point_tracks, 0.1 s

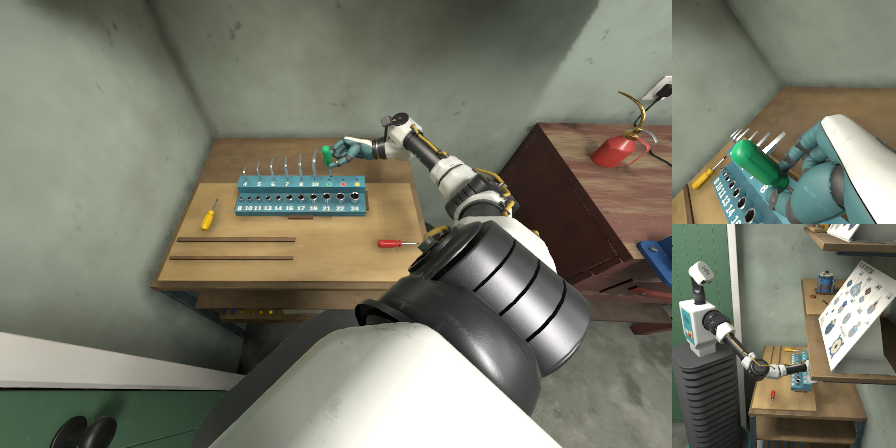R -18 -192 757, -80 59 3, -50 -70 51, 6, tips 16 32 124, 15 63 125, 7 44 66, -10 42 59, -21 41 53. Base. Head -43 55. Camera 658, 0 -57 -82
0: (360.6, 137.6, 0.754)
1: (331.3, 163.3, 0.750)
2: (327.2, 158.5, 0.764)
3: (0.016, 0.032, 0.124)
4: (0.015, 0.063, 0.125)
5: (0.007, 0.044, 0.066)
6: (-0.010, 0.042, 0.059)
7: (-0.021, 0.041, 0.053)
base: (0.000, 0.000, 0.000)
head: (-0.745, 0.966)

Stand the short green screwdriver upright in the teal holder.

0: (361.1, 138.2, 0.757)
1: (331.3, 163.0, 0.753)
2: (328.2, 159.3, 0.763)
3: (0.016, 0.037, 0.123)
4: (0.016, 0.058, 0.124)
5: (0.007, 0.044, 0.065)
6: (-0.010, 0.042, 0.058)
head: (-0.744, 0.964)
